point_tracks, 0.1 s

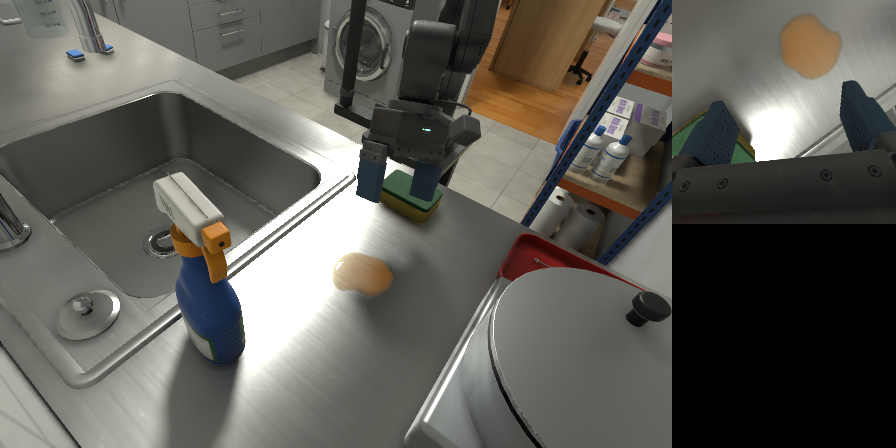R 85 -46 517, -16 94 29, -80 5 -60, 94. Camera 1326, 10 -71 -70
0: (415.3, 99.4, 0.482)
1: (423.2, 189.6, 0.551)
2: (365.0, 189.3, 0.483)

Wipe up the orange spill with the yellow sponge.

0: (424.6, 97.5, 0.487)
1: (428.9, 179.6, 0.573)
2: (379.1, 189.6, 0.500)
